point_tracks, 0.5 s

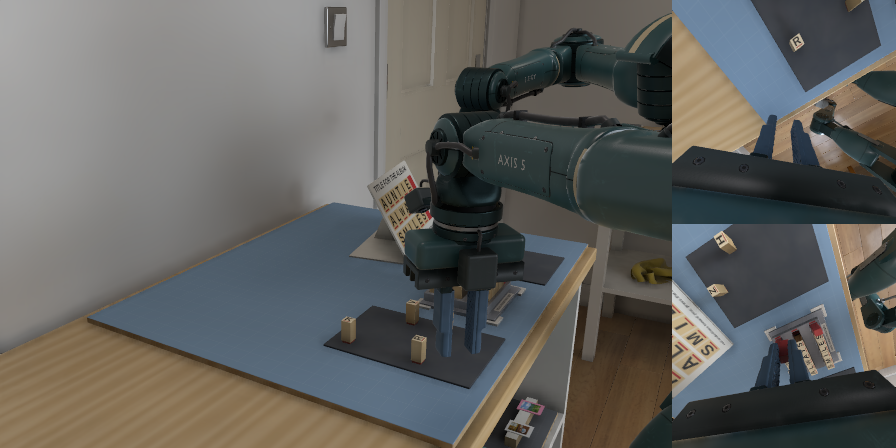R 215 1 997, 1 95 32, 72 21 -66, 12. L 128 123 669, 1 95 31, 98 -7 20, 21. Base. Camera 1222, -1 -95 -31
0: (477.0, 147.8, 0.958)
1: (463.8, 221.2, 1.007)
2: (481.7, 225.6, 0.986)
10: (463.8, 231.9, 0.632)
11: (475.7, 338.0, 0.673)
12: (438.6, 342.1, 0.665)
base: (0.000, 0.000, 0.000)

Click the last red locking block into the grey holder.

0: (486.0, 161.9, 0.945)
1: (474.5, 236.9, 0.988)
2: (487.2, 239.2, 0.978)
10: (463.9, 232.0, 0.632)
11: (475.8, 338.1, 0.673)
12: (438.7, 342.2, 0.665)
